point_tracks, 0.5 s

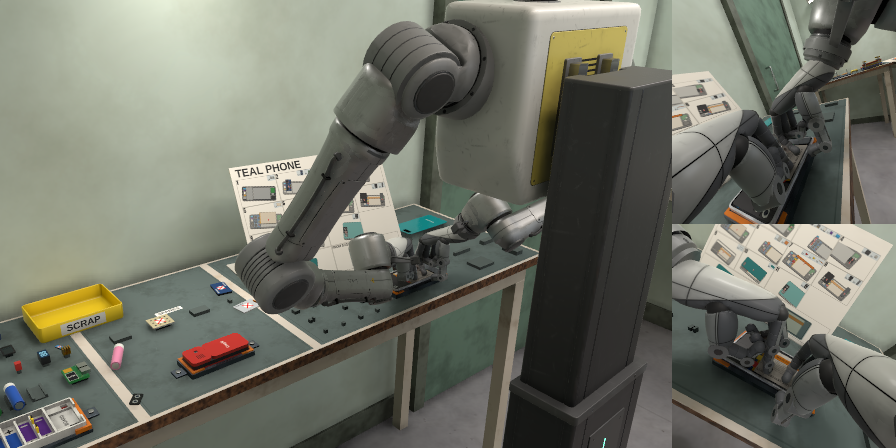R 221 126 1530, -15 95 27, -63 -30 71, 5, tips 17 35 122, 19 65 123, 7 47 80, -11 43 71. L 181 122 1516, 38 69 62, -20 71 -68, 0, tips 23 -48 87, 19 -51 134, 6 -47 80, -11 -43 72. Base. Camera 697, 2 -93 -37
0: (437.8, 228.1, 1.498)
1: (431.7, 277.9, 1.522)
2: (424.0, 274.1, 1.539)
3: (0.017, 0.035, 0.122)
4: (0.019, 0.065, 0.123)
5: (0.007, 0.047, 0.080)
6: (-0.011, 0.043, 0.071)
10: (395.6, 240.3, 1.442)
11: (411.4, 277.9, 1.509)
12: (412.3, 271.4, 1.523)
13: (0.023, -0.048, 0.087)
14: (0.019, -0.051, 0.134)
15: (0.006, -0.047, 0.080)
16: (-0.011, -0.043, 0.072)
base: (0.000, 0.000, 0.000)

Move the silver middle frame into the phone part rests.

0: (437.9, 228.7, 1.499)
1: (431.2, 278.2, 1.523)
2: (424.9, 275.1, 1.538)
3: (0.019, 0.044, 0.122)
4: (0.019, 0.059, 0.124)
5: (0.007, 0.047, 0.081)
10: (395.5, 241.5, 1.443)
11: (411.1, 279.2, 1.510)
12: (412.1, 272.7, 1.524)
14: (0.018, -0.054, 0.135)
16: (-0.011, -0.044, 0.072)
